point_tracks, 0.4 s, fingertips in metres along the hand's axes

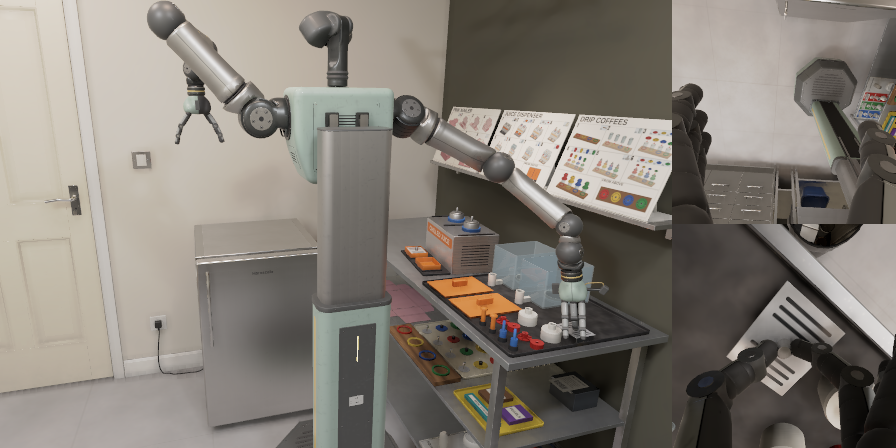R 745 311 1455, 17 97 17, -48 23 -85, 9, tips 0 -14 144, 23 93 137, 0 13 146, -23 91 139. L -481 -300 1648, -1 96 27, 95 -7 29, 126, tips 0 76 145, 23 -74 147, 0 -74 147, -23 -74 147. Base. Camera 728, 1 -96 -27
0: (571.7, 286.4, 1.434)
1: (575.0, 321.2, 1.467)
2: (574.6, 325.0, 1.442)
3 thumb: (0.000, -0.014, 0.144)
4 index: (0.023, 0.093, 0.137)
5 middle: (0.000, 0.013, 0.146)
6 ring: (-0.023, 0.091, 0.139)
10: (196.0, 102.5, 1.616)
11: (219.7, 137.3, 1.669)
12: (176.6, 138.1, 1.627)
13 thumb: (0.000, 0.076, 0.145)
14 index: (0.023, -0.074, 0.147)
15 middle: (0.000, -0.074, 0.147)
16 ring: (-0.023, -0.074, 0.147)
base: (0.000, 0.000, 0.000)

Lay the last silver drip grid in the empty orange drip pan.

0: (571.0, 278.0, 1.435)
1: (574.2, 313.5, 1.464)
2: (573.9, 316.0, 1.447)
3 thumb: (0.000, -0.006, 0.141)
4 index: (0.023, 0.081, 0.144)
5 middle: (0.000, 0.001, 0.141)
6 ring: (-0.023, 0.085, 0.143)
